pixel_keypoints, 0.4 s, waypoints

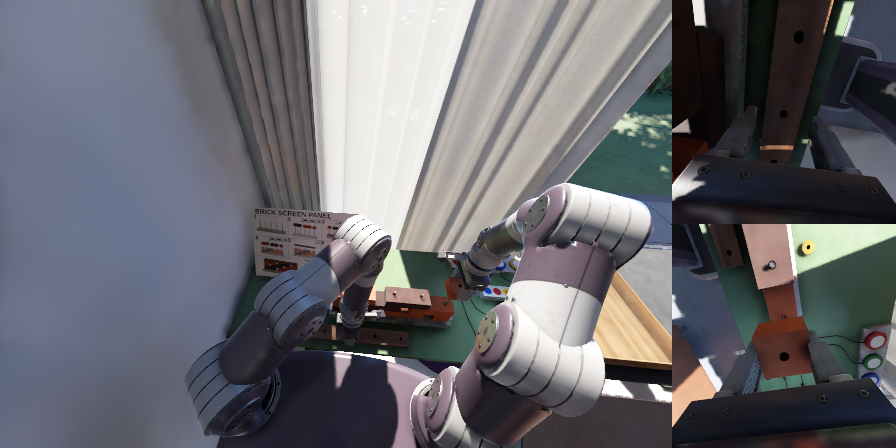R 374 194 707, 0 67 74, 9 -74 67, 55. L 48 369 800, 0 67 74, -10 74 -67, 65. Base. Camera 888, 0 -67 -74

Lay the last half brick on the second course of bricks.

R632572545619615546614587533 L515639501512678501514639501 B500500500
